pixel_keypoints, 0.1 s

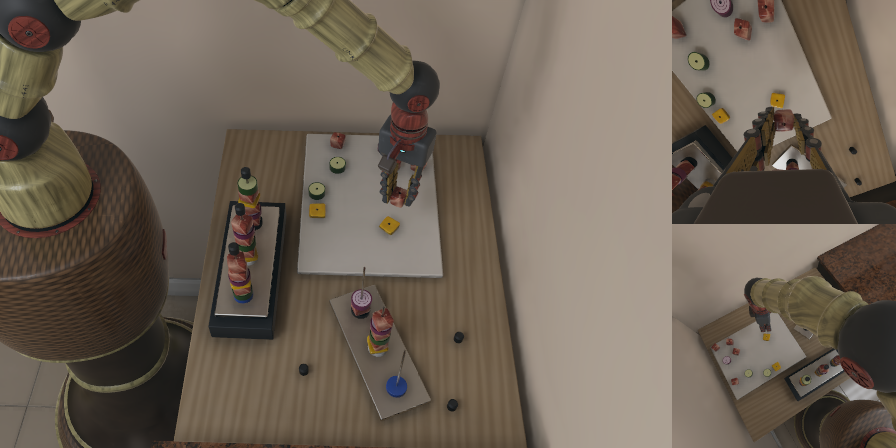R 126 -61 1267, 0 58 81, 89 37 -26, 29. Base. Camera 1138, 1 -58 -81

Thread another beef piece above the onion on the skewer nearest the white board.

R563400463547454467567471465 B500500500
